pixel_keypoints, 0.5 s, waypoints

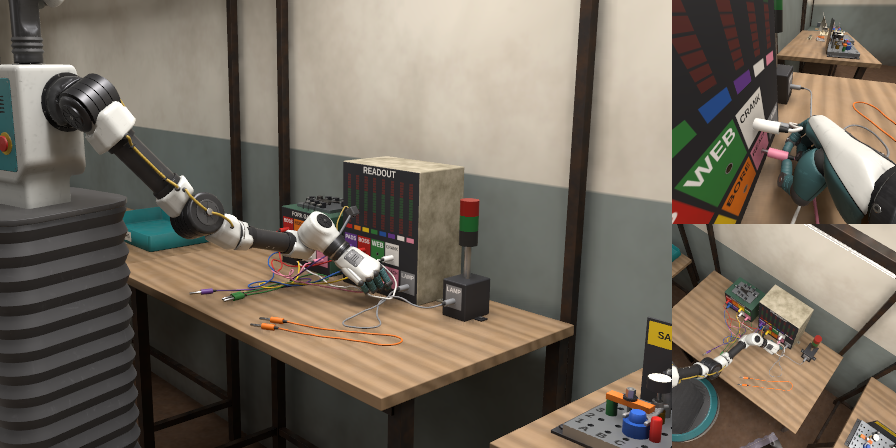R 115 163 1897, 46 73 51, 61 17 -78, 0, tips 13 36 104, 18 58 107, 6 45 63, -11 43 56, -22 42 51. Base. Camera 1435, 0 -98 -21

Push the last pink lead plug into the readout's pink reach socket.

R528542506547591506552593506t509524484i506474481m500499500r500500500l500500500 B500500500
